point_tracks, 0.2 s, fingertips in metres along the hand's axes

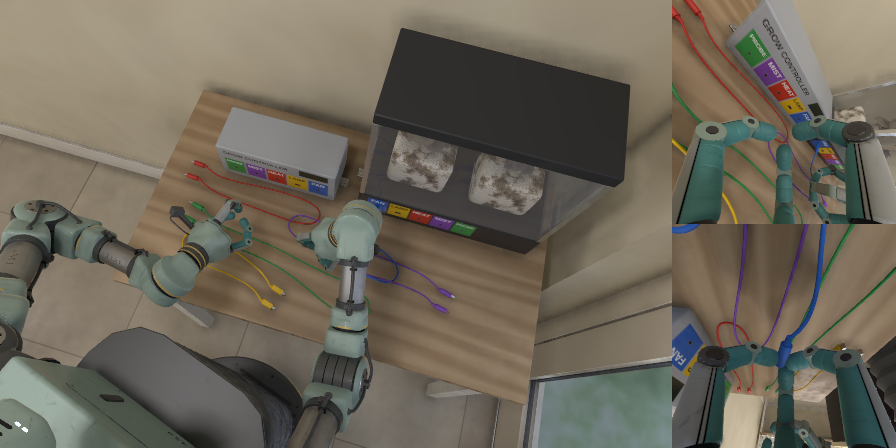R -43 53 1075, -35 21 91, -63 66 -40, 7, tips 0 -15 132, 7 7 131, -7 7 130. L -215 -23 1046, 42 -55 72, 21 -71 -67, 20, tips 0 19 132, 15 -9 132, -15 -9 132. Base. Camera 1101, 4 -37 -93
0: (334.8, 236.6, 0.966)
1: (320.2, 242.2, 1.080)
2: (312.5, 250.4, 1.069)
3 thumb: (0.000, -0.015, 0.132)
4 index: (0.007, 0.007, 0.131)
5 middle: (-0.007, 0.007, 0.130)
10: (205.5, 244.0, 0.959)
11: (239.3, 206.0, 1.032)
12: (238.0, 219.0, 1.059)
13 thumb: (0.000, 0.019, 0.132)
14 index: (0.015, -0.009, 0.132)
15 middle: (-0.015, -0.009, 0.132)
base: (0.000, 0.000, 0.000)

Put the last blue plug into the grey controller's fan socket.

0: (350.8, 241.9, 0.962)
1: (322.1, 240.5, 1.065)
2: (315.2, 243.5, 1.054)
3 thumb: (0.000, -0.007, 0.127)
4 index: (0.001, 0.001, 0.125)
5 middle: (-0.001, 0.001, 0.125)
10: (214.5, 259.1, 0.958)
11: (249.0, 218.2, 1.024)
12: (251.0, 232.1, 1.051)
13 thumb: (0.000, 0.018, 0.133)
14 index: (0.016, -0.010, 0.132)
15 middle: (-0.016, -0.009, 0.132)
